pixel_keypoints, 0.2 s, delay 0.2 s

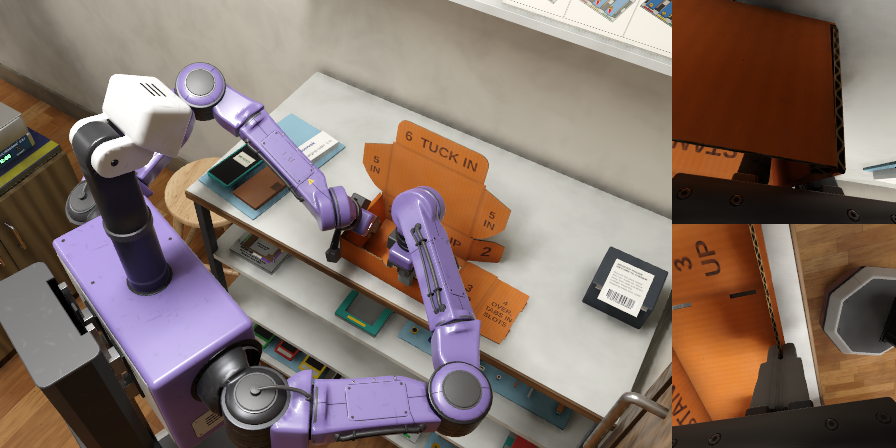R 142 106 1299, -1 62 78, -59 63 -51, 2. L 70 -4 1427, 38 12 92, -80 -45 39, 24. Base. Camera 1131, 0 -64 -77

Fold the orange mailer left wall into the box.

R576523501572575499568583501 L511485502526490500536500505
